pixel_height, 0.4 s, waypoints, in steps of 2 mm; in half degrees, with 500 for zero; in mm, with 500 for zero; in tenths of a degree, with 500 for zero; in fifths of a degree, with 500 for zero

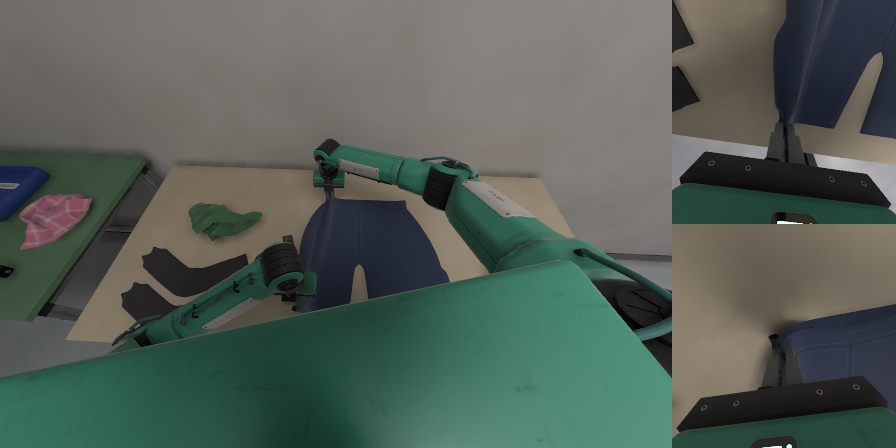R -23 691 570, 1 100 -1, 100 -1 -5, 7. L -101 618 164, 1 100 0, 100 -1 -5, 4. Base. Head -11 57. Camera 1547, 0 84 54, 100 0 0

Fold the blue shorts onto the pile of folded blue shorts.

R331193435500499501501 L311291482500499500496
